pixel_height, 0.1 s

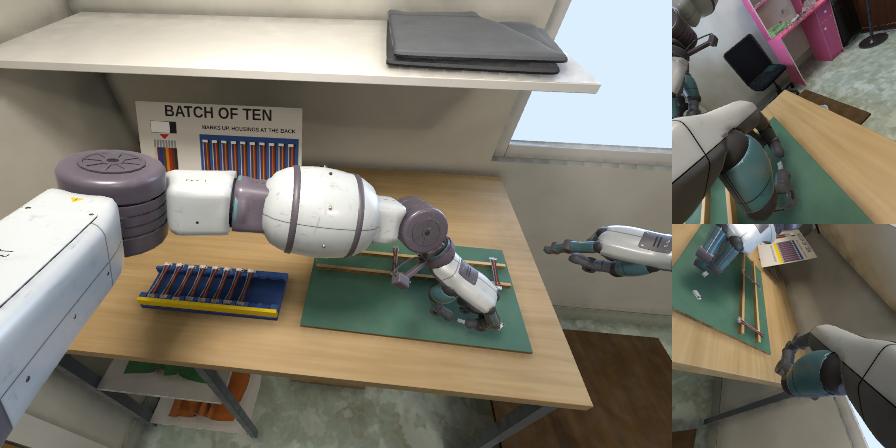R 532 541 415, 10 91 41, -80 -18 57, 0, tips 44 96 117, 40 136 150, 8 49 80. L 249 612 320, 6 100 -2, -92 7 38, 9, tips 24 -37 133, 26 -79 135, 9 -54 93. Base. Head 0 46. Camera 632, 0 72 70, 100 0 0

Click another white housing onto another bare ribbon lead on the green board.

Rt500501501i500500500m500500500 L459319018499499500501t500500500i499500500m499500500 B500500500
